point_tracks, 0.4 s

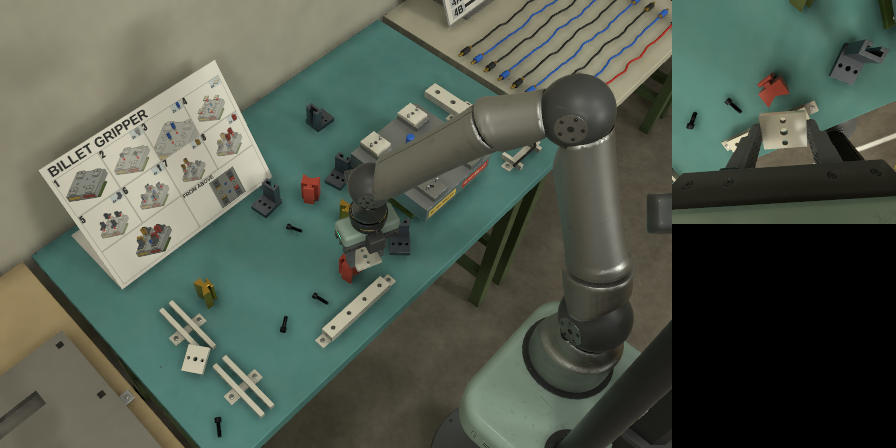R 57 61 1331, 0 56 83, 91 -34 23, 52. Base. Camera 1251, 0 -57 -82
0: (366.8, 219.3, 1.232)
1: (347.5, 260.4, 1.323)
2: (380.6, 247.8, 1.340)
base: (0.000, 0.000, 0.000)

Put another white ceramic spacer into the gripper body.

0: (407.4, 173.5, 1.267)
1: (386.9, 210.6, 1.366)
2: (417.7, 210.9, 1.366)
